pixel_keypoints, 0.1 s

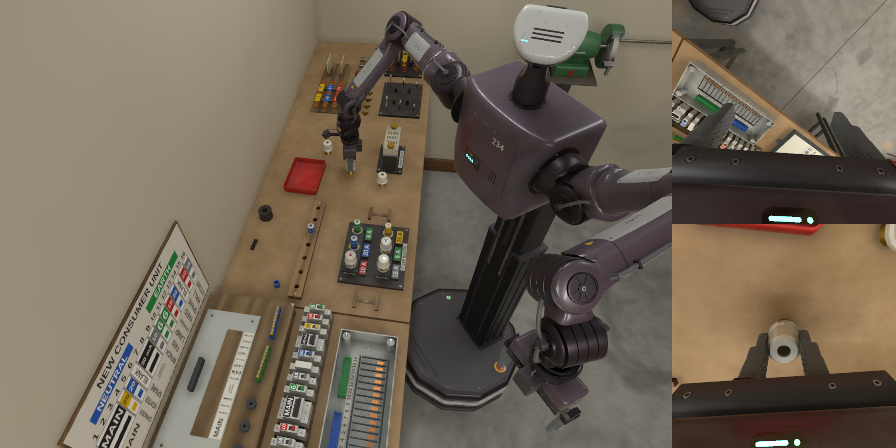R 56 -230 1743, 5 63 77, 5 -77 63, 33. L 322 282 756, 5 63 77, 43 68 -59, 110. Base. Camera 1249, -5 -63 -77

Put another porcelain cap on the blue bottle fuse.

R513374484514414491514408479 L712706500717804500664699500 B500500500
